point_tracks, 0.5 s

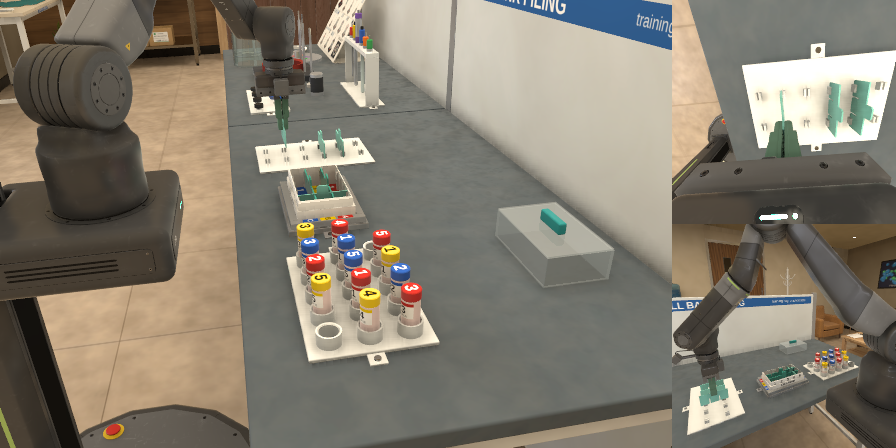R -125 -236 1381, 3 89 45, 98 -11 15, 1. Base. Camera 502, -3 -89 -46
0: (278.2, 71.6, 1.327)
1: (277.4, 123.2, 1.380)
2: (286.4, 122.5, 1.383)
base: (0.000, 0.000, 0.000)

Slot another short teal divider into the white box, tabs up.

0: (286.4, 55.4, 1.231)
1: (284.8, 111.1, 1.287)
2: (293.7, 111.6, 1.282)
